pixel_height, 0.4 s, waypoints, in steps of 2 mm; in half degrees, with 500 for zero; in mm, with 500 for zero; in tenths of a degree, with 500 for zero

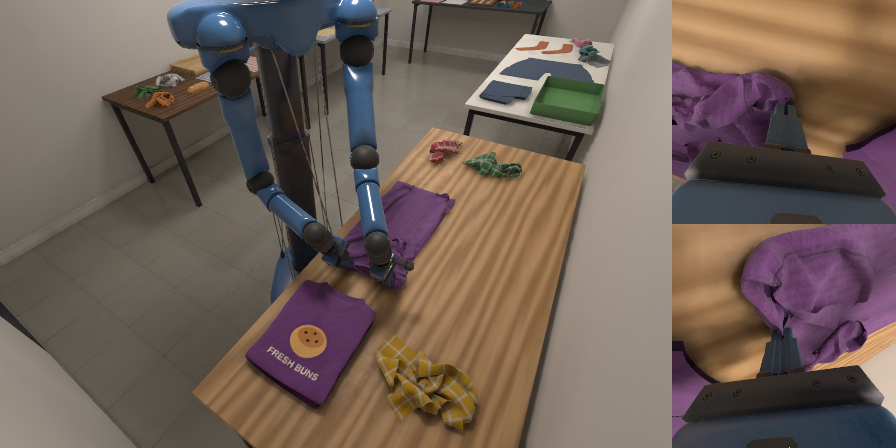R 12 956 809, 48 86 18, 45 -41 79, 4. L 144 957 725, 22 97 12, -53 22 -82, 3. Base. Camera 1798, -3 68 73, 100 4 0

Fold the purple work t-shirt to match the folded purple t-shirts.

R347264418501500499497 L386282419500500498498 B500500500
